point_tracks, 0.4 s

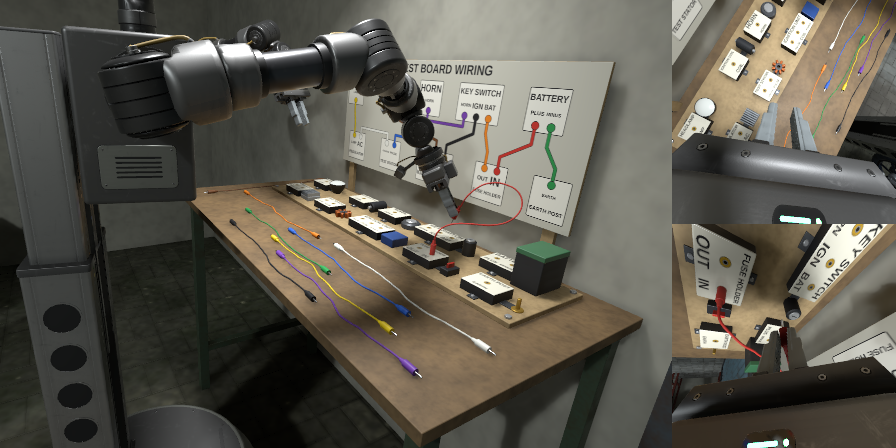R 281 -33 1024, 45 87 20, 29 -35 89, 11. L -104 -314 1297, 34 94 -4, -64 21 -74, 20. Base. Camera 415, 6 -94 -33
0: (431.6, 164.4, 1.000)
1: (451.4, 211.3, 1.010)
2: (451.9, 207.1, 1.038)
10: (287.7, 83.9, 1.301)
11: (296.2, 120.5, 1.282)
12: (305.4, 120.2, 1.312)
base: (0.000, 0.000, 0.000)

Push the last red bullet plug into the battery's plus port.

0: (461.5, 187.0, 0.968)
1: (494.4, 227.9, 0.971)
2: (493.3, 225.1, 0.990)
10: (287.9, 83.8, 1.301)
11: (296.5, 120.5, 1.282)
12: (305.6, 120.1, 1.311)
